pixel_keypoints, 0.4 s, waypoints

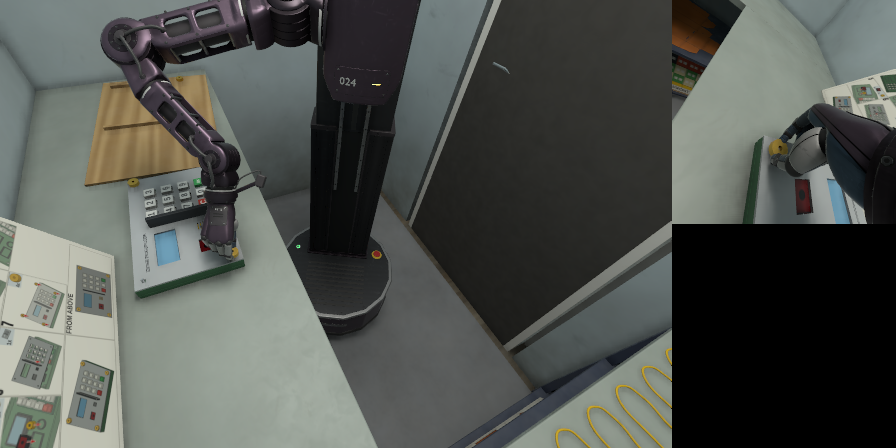R -229 58 713, -7 64 77, 0 77 -64, 7, tips 12 26 104, 13 55 105, 5 36 58, -8 34 52, -18 33 47. Base. Camera 1501, 7 -64 -77

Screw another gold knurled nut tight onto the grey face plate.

R385485499397532495394543502t507540475i509460474m500500496r500500497l500500498
